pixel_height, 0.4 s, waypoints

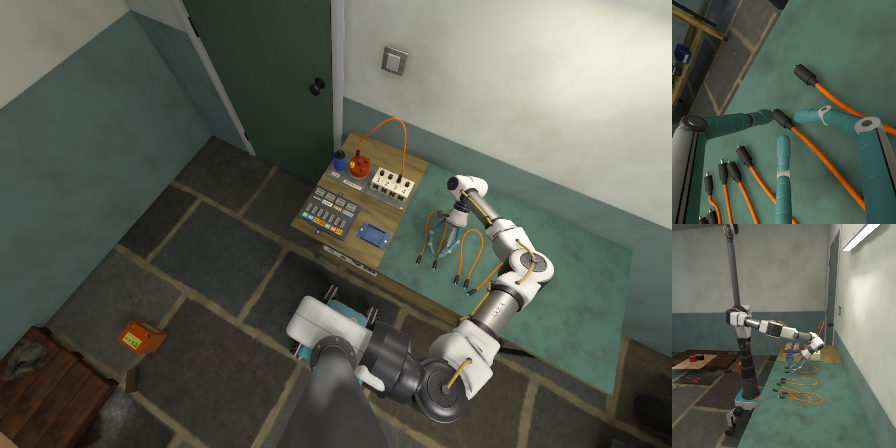R 407 1025 263, -28 68 -67, 26 73 63, 25, tips 0 -19 200, 16 10 199, -17 9 199. Base. Camera 1069, 0 93 36, 100 0 0

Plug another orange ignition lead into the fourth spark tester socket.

R435260014499493500501t500500499i500500500m500500500 B500500500
